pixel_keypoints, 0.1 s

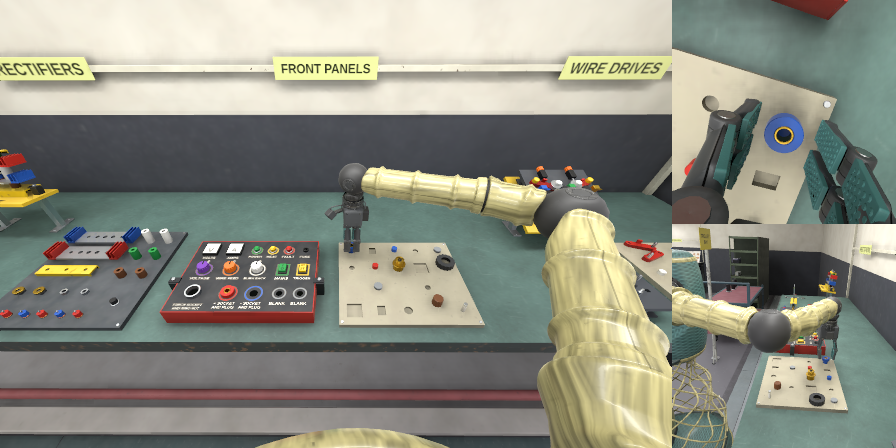R 51 56 873, 0 79 61, 0 -61 79, 52. Base. Head -12 38. Camera 1441, 0 -79 -61

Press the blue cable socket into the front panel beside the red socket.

R515483506515538506514516506 B500500500 E500500
